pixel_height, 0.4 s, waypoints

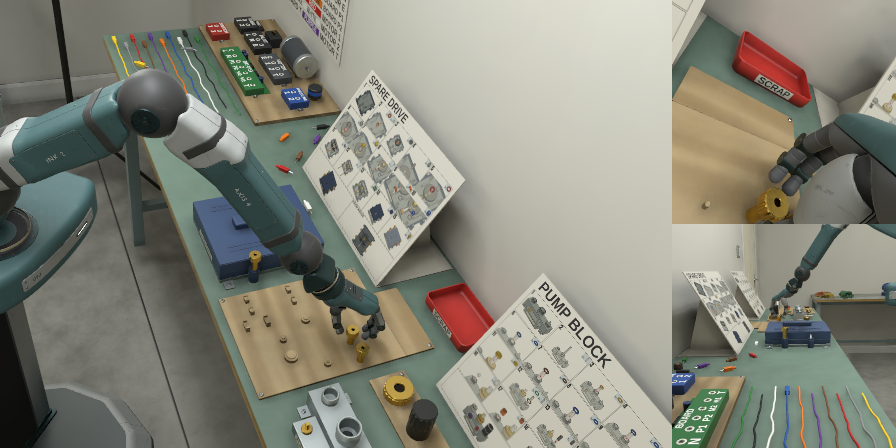R 167 1069 887, 3 100 0, 100 -3 -4, 34, tips 15 23 124, 24 72 125, 6 71 125. Base. Camera 1109, 8 67 74, 99 -12 0

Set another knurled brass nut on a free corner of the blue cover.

R352328040500500500488t501506500i500492500m500496500 B500500500
